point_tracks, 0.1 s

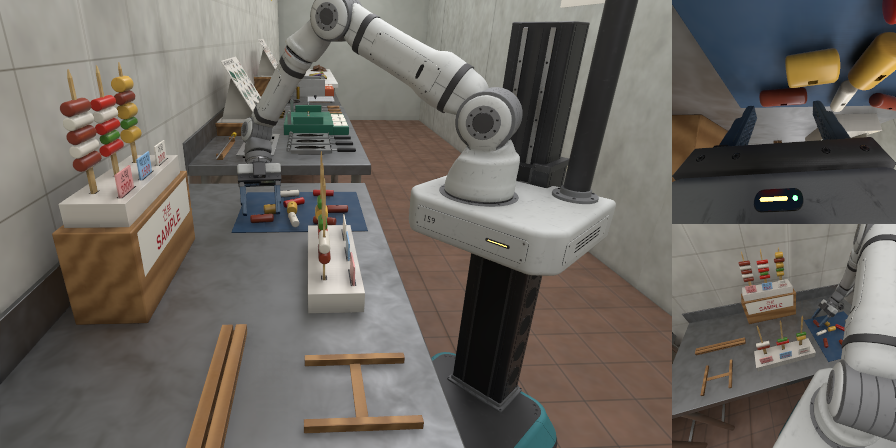R -192 -37 1134, 10 96 -28, 98 -5 18, 73. Base. Camera 451, 1 -92 -39
0: (257.9, 165.9, 1.167)
1: (242.0, 209.6, 1.126)
2: (278.6, 208.0, 1.142)
base: (0.000, 0.000, 0.000)

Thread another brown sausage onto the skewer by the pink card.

0: (258.7, 170.8, 1.172)
1: (242.8, 214.5, 1.131)
2: (279.3, 212.7, 1.147)
